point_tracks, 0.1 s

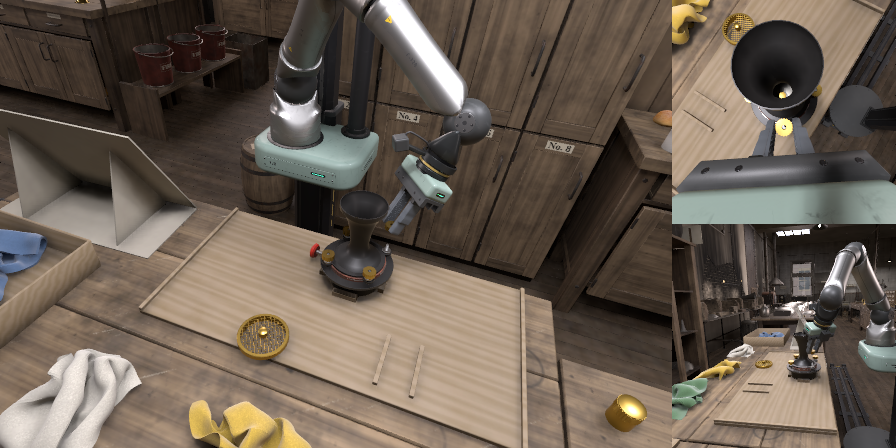R 109 -2 762, -49 75 44, -28 -61 74, 24. Camera 610, 6 -78 -62
0: (429.2, 171.2, 0.709)
1: (396.5, 229.1, 0.746)
2: (387.8, 215.2, 0.778)

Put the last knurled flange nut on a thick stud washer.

0: (425.9, 183.6, 0.726)
1: (391.9, 235.9, 0.771)
2: (388.0, 229.4, 0.786)
